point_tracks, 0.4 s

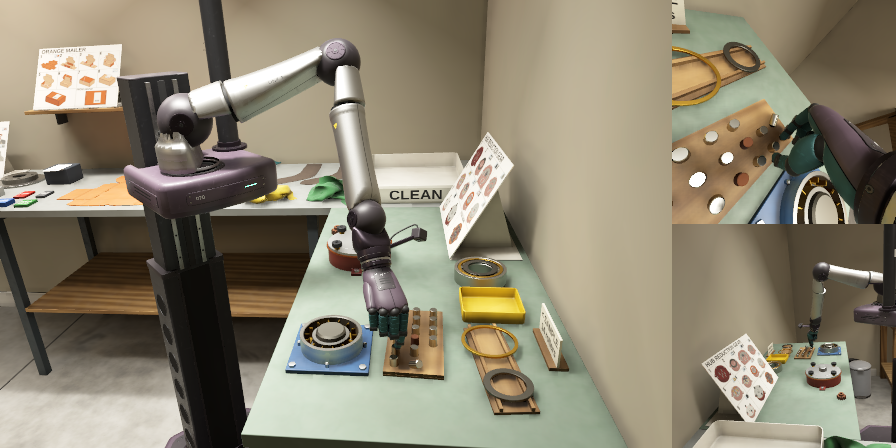R 113 219 965, 6 93 37, 23 35 -91, 13, tips 15 27 125, 15 66 125, 6 44 74, -10 40 66, -21 39 60. Base. Camera 1461, -6 -93 -37
0: (392.6, 281.3, 0.921)
1: (390.7, 331.5, 0.980)
2: (396.4, 340.9, 0.950)
3: (0.015, 0.027, 0.125)
4: (0.015, 0.066, 0.125)
5: (0.006, 0.044, 0.074)
6: (-0.010, 0.040, 0.066)
7: (-0.021, 0.039, 0.060)
base: (0.000, 0.000, 0.000)

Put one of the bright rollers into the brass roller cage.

0: (393.8, 289.0, 0.925)
1: (392.9, 340.4, 0.978)
2: (396.4, 346.3, 0.960)
3: (0.015, 0.035, 0.125)
4: (0.016, 0.056, 0.126)
5: (0.006, 0.043, 0.074)
